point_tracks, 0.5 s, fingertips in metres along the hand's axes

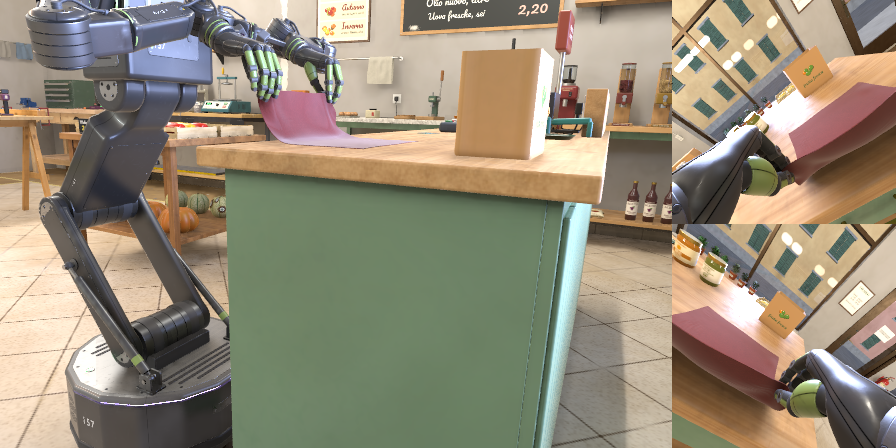R -140 -259 983, 25 97 8, 84 -17 -52, 0, tips 18 48 123, 20 63 124, 3 52 127, -13 53 122, -28 54 110. L -18 -307 1198, 24 97 8, -84 17 51, 0, tips 14 -39 125, 21 -50 126, 4 -51 127, -12 -47 122, -28 -49 109. Camera 948, 2 -97 -23
0: (249.3, 33.9, 0.973)
1: (261.1, 95.2, 0.988)
2: (268.8, 92.1, 0.977)
3 thumb: (0.018, 0.048, 0.123)
4 index: (0.020, 0.063, 0.124)
5 middle: (0.003, 0.052, 0.127)
6 ring: (-0.013, 0.053, 0.122)
7 little: (-0.028, 0.054, 0.110)
10: (315.4, 48.2, 1.189)
11: (324.0, 98.4, 1.203)
12: (330.9, 95.9, 1.193)
13 thumb: (0.014, -0.039, 0.125)
14 index: (0.021, -0.050, 0.126)
15 middle: (0.004, -0.051, 0.127)
16 ring: (-0.012, -0.047, 0.122)
17 little: (-0.028, -0.049, 0.109)

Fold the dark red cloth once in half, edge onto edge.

0: (281.5, 12.8, 0.930)
1: (280.2, 79.0, 0.960)
2: (288.8, 78.4, 0.950)
3 thumb: (0.017, 0.057, 0.119)
4 index: (0.020, 0.060, 0.123)
5 middle: (0.005, 0.044, 0.123)
10: (344.6, 32.1, 1.145)
11: (341.5, 85.6, 1.174)
12: (348.9, 85.2, 1.165)
13 thumb: (0.016, -0.058, 0.119)
14 index: (0.020, -0.040, 0.122)
15 middle: (0.004, -0.045, 0.124)
16 ring: (-0.012, -0.048, 0.122)
